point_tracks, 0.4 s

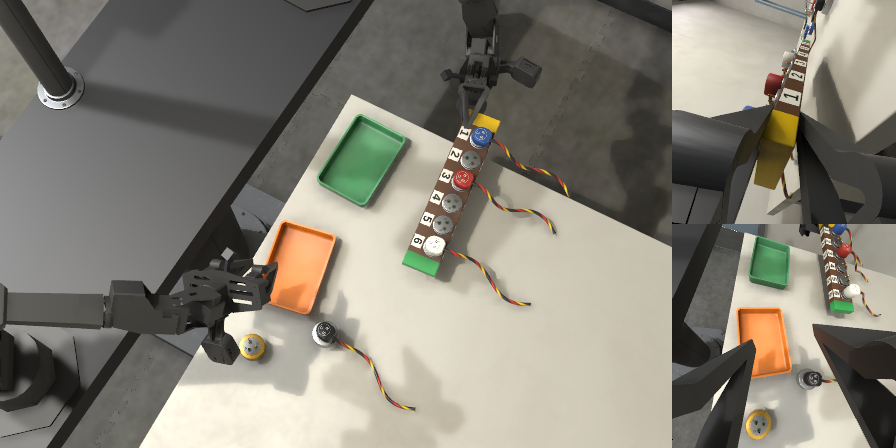R -119 69 1776, 55 -30 78, 83 8 -55, 48. L 235 -174 1976, -17 92 -35, 4 36 93, 19. Camera 2690, -7 -33 -94
0: (212.0, 293.2, 1.683)
1: (243.2, 264.5, 1.795)
2: (277.2, 268.8, 1.757)
10: (476.7, 65.1, 2.018)
11: (467.4, 129.3, 1.994)
12: (469.0, 119.5, 1.958)

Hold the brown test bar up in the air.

0: (203.7, 283.1, 1.685)
1: (251.0, 252.8, 1.783)
2: (278.9, 265.5, 1.737)
10: (448.8, 66.0, 1.963)
11: (441.5, 129.9, 1.930)
12: (442.4, 122.4, 1.905)
